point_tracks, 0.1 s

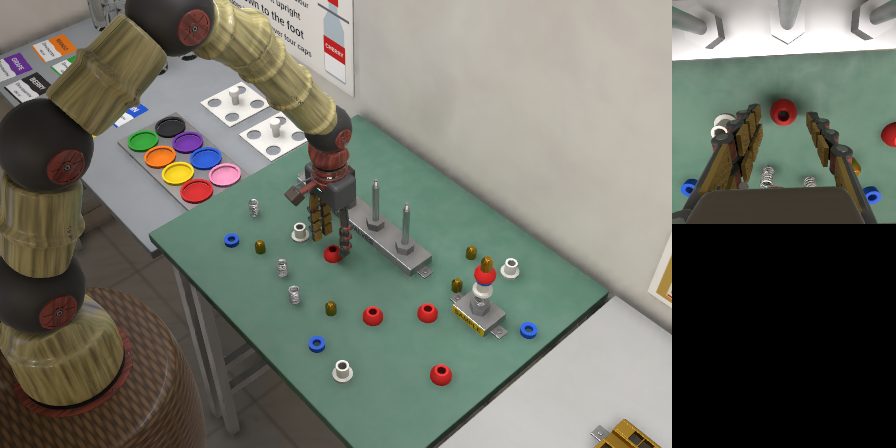R -6 28 1559, 3 69 73, 64 54 -54, 55. Base. Camera 1203, -3 -69 -73
0: (330.0, 193.3, 1.472)
1: (319.8, 226.9, 1.579)
2: (344.4, 248.1, 1.539)
base: (0.000, 0.000, 0.000)

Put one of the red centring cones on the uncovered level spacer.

0: (330.1, 197.8, 1.480)
1: (320.0, 230.9, 1.587)
2: (344.5, 252.2, 1.547)
